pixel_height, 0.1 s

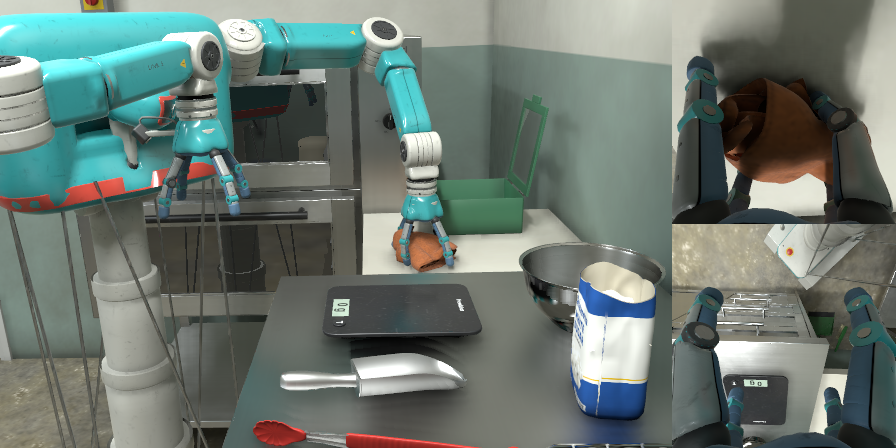R -208 240 931, 0 100 0, 71 0 70, 126, tips 0 -73 123, 72 0 123, 0 72 123, -72 0 123. L 160 443 1222, 1 100 0, 77 -1 63, 69, tips 0 40 130, 80 0 121, 0 -43 128, -73 0 123. Base. Camera 460, -1 29 96, 100 4 0

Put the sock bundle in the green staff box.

R206200220500500500500t500500500i500500500m500500500 L420254013499500502454t500468492i496500502m500519497r507500502 B500500500
